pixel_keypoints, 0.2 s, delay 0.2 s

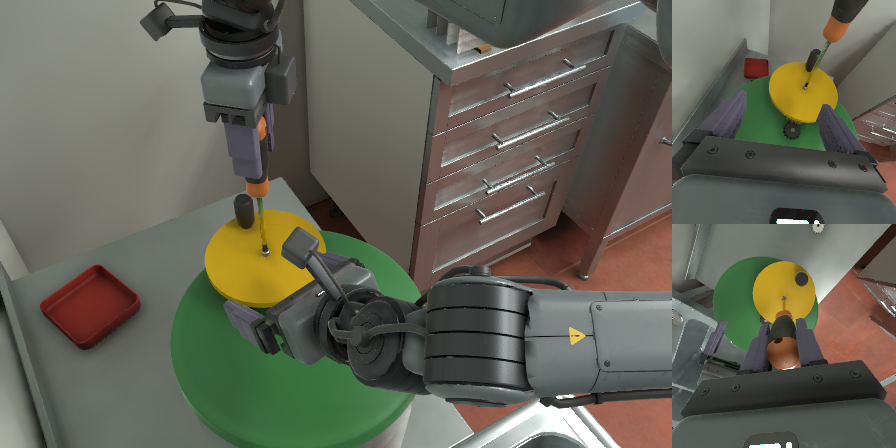R -86 -75 704, 0 67 74, 22 -72 66, 33. L -60 68 709, -54 -14 83, 77 -47 43, 94. Base. Camera 920, 0 -67 -74

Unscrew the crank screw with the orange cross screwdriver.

R407249503424403520414388486 L504638500 B500500500
